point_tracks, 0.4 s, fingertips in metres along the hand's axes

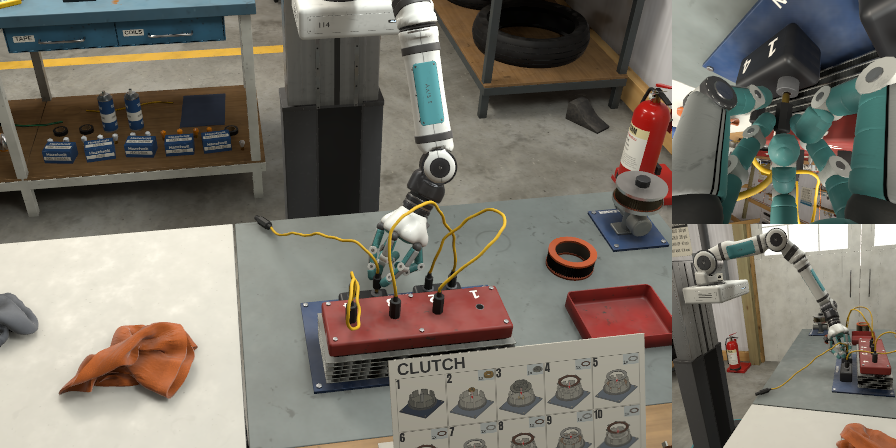R 94 105 1592, -44 88 16, 13 24 -96, 27, tips 0 -31 147, 26 -8 108, 8 11 151, 12 -17 93, -14 -6 152. Base. Camera 1164, 0 -79 -61
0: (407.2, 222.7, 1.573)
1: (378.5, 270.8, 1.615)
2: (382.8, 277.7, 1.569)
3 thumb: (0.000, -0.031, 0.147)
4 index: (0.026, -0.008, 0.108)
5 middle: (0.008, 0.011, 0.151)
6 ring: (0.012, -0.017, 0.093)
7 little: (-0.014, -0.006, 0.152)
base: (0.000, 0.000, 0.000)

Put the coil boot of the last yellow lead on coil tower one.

0: (406.8, 225.5, 1.577)
1: (378.9, 274.5, 1.611)
2: (381.8, 279.2, 1.580)
3 thumb: (0.000, -0.032, 0.147)
5 middle: (-0.002, 0.001, 0.145)
7 little: (-0.002, 0.002, 0.145)
